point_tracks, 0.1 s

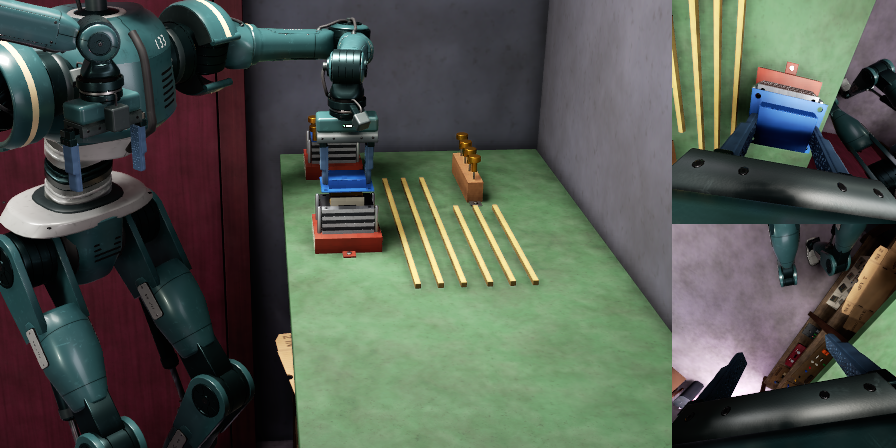R -350 -79 1639, 0 92 39, 65 -30 69, 110. L 19 -88 1977, 0 92 39, -100 2 -6, 68. Base. Camera 1623, 0 -92 -39
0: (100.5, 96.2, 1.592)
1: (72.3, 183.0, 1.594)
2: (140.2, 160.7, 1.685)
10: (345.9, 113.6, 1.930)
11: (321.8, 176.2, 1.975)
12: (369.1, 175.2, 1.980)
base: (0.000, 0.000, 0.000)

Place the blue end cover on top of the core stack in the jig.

0: (100.7, 96.1, 1.592)
1: (72.5, 182.9, 1.594)
2: (140.4, 160.7, 1.685)
10: (345.9, 117.9, 1.933)
11: (323.7, 180.2, 1.978)
12: (367.1, 179.3, 1.983)
